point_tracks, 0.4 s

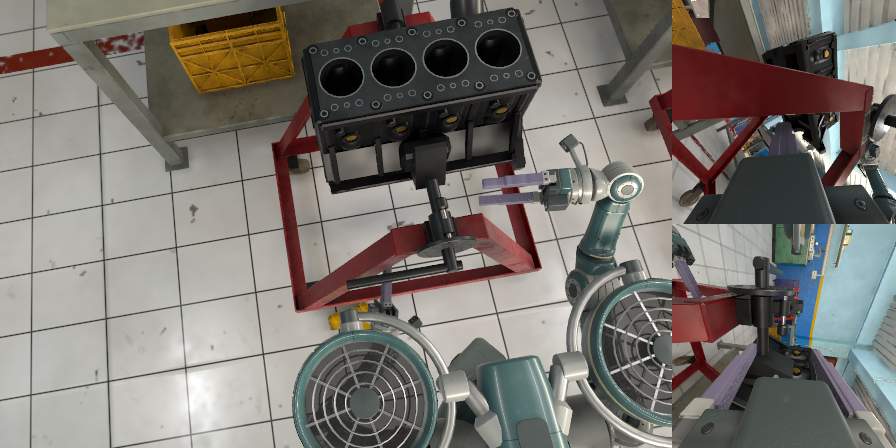R 278 -58 962, -98 7 17, -19 -29 -94, 80. L 121 97 1228, 2 -98 -21, 19 21 -96, 0. Camera 1690, -6 -29 -96
0: (555.2, 185.9, 0.942)
1: (484.1, 200.4, 1.009)
2: (488.8, 181.7, 0.915)
10: (384.5, 312.3, 1.253)
11: (387.7, 265.4, 1.219)
12: (385.3, 263.0, 1.238)

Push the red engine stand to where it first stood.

0: (555.0, 186.0, 0.942)
1: (483.9, 200.5, 1.009)
2: (488.6, 181.8, 0.915)
10: (372.6, 314.4, 1.253)
11: (375.5, 267.5, 1.219)
12: (373.2, 265.0, 1.238)
